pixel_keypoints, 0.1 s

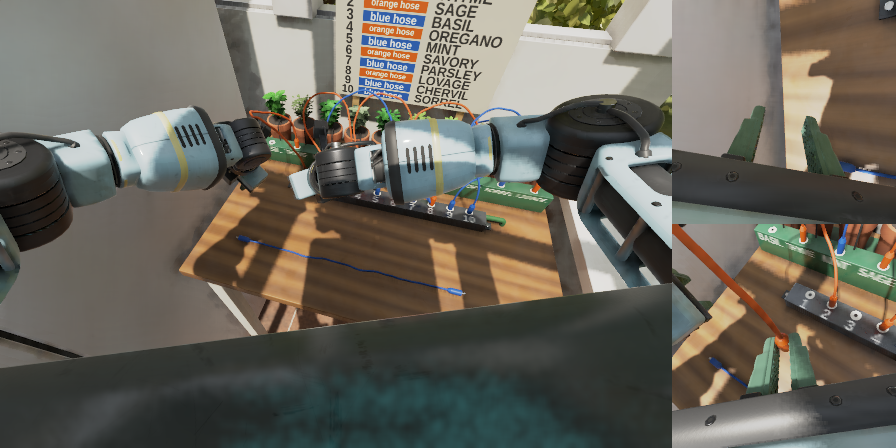R -62 -94 631, -33 -8 94, 89 -36 28, 12. L -245 -112 700, -40 15 90, 68 71 18, 40. Base. Camera 620, 0 -60 -80

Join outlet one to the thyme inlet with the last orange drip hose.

R487424514468433514476429509 L406405500409444500391417500 B500500500
